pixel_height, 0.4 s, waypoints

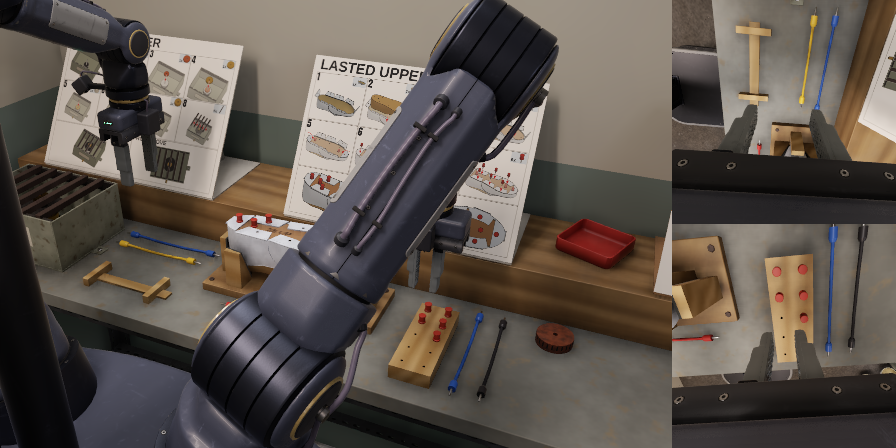R 137 567 850, 0 100 0, 92 0 -39, 22. L -334 489 1063, 0 100 0, 40 0 92, 54. Base. Camera 689, 0 49 87, 100 -1 0

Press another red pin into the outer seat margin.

R439313073500500500500 L139170200500500500500 B500500500
